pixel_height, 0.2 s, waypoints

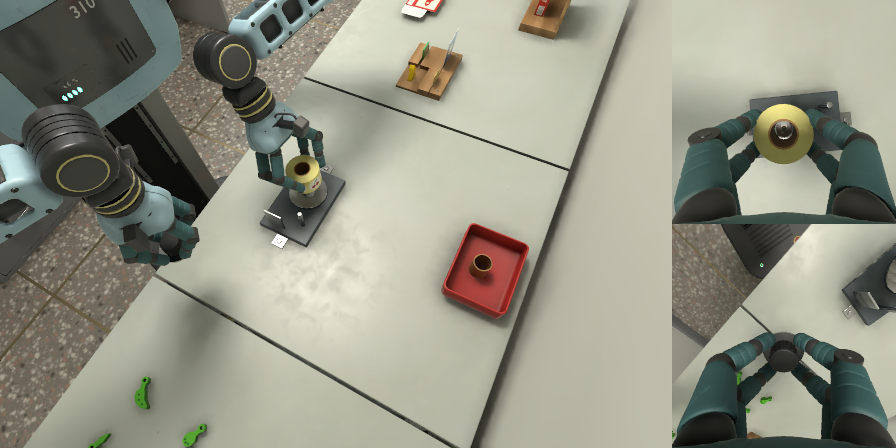R -277 516 237, 0 100 0, 95 0 31, 18, tips 20 -16 131, 19 18 132, -19 15 131, -19 -16 131. L -103 577 394, 34 91 -22, -57 2 -82, 42, tips 19 29 130, 19 -30 131, -19 -29 131, -19 28 131. Base. Camera 658, -7 89 45, 100 8 0

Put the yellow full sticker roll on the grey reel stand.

R170243141500500500485t499515493i500473487m500476487r500525487 L301173074500500500485t499485496i501526491m501524492r501476492 B500500500
